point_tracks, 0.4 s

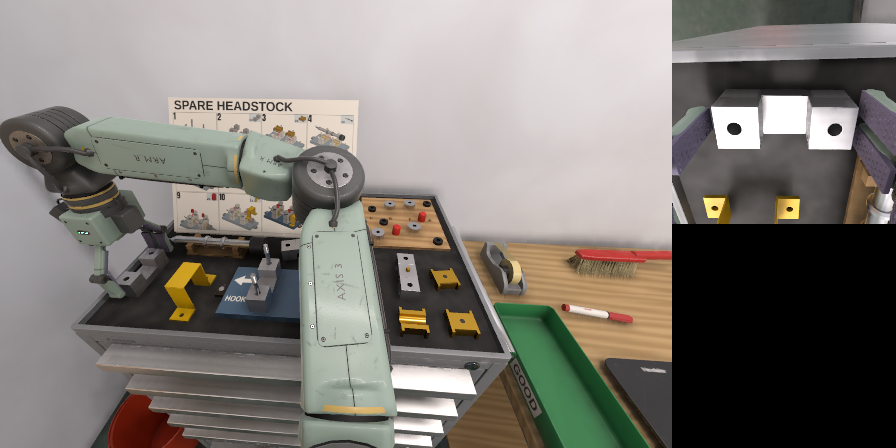R -368 84 486, 0 80 60, 10 -60 79, 104. Base. Camera 1347, 0 -79 -61
0: (105.9, 215.5, 0.413)
1: (114.5, 294.1, 0.436)
2: (161.1, 245.4, 0.535)
base: (0.000, 0.000, 0.000)

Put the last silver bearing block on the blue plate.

0: (106.6, 216.5, 0.414)
1: (120.0, 289.7, 0.446)
2: (158.0, 249.7, 0.527)
